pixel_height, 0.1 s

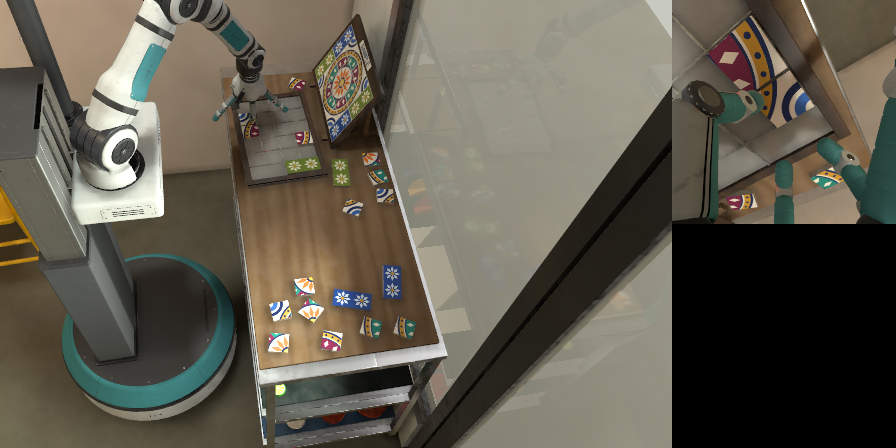R -147 1461 1385, -4 99 12, -26 -13 96, 64, tips 0 -40 147, 111 -36 130, 24 32 147, -23 32 146, -107 -35 134. Base. Camera 1539, 7 83 55, 100 -9 0

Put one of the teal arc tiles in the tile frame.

R247092081496498498499t500500500i501500499m500501500r500500500l497499496 B500500500
